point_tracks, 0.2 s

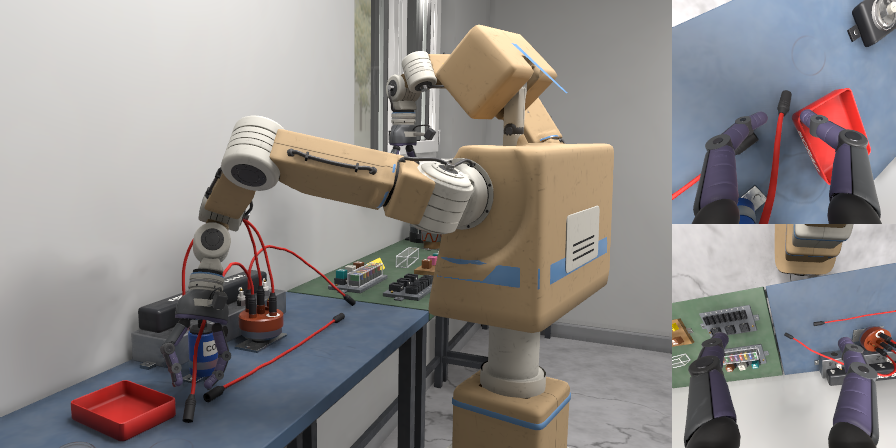R 168 -102 1503, 1 99 15, -63 12 -77, 126, tips 0 -74 146, 0 74 147. L -238 259 997, -6 95 -31, -82 -23 -53, 38, tips 0 27 146, 0 -27 147. Base. Camera 465, 0 -99 -15
0: (402.0, 134.8, 1.485)
1: (416.6, 180.9, 1.559)
2: (385.3, 184.8, 1.447)
3: (0.000, -0.074, 0.146)
4: (0.000, 0.074, 0.147)
10: (202.2, 306.7, 1.034)
11: (176.1, 376.2, 0.982)
12: (208.9, 379.3, 1.012)
13: (0.000, 0.027, 0.146)
14: (0.000, -0.027, 0.147)
base: (0.000, 0.000, 0.000)

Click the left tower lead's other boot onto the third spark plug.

0: (402.2, 134.7, 1.485)
1: (416.7, 180.8, 1.559)
2: (385.4, 184.8, 1.447)
10: (202.8, 316.5, 1.029)
11: (177.3, 386.5, 0.980)
12: (205.0, 389.6, 1.003)
13: (0.000, 0.021, 0.146)
14: (0.000, -0.022, 0.147)
